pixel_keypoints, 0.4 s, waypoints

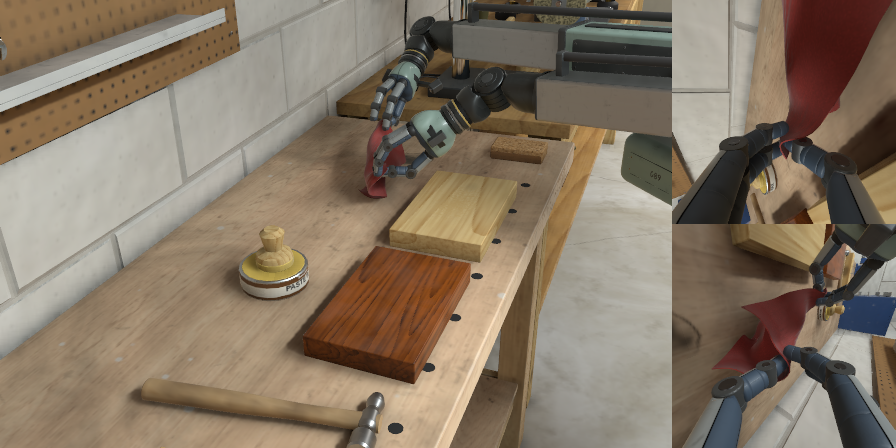R 96 -204 1456, -41 84 -34, -23 -46 -86, 7, tips 0 -5 145, 12 7 147, -12 31 147. L 84 -102 1309, -79 54 28, 61 70 38, 0, tips 0 6 145, 12 -3 147, -12 -2 147. Camera 615, -5 -88 -47

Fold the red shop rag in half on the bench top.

R566251480542322479540314483t500511494i500488495m500500500 L596324471543386477537373478t500489495i500510495m500510495
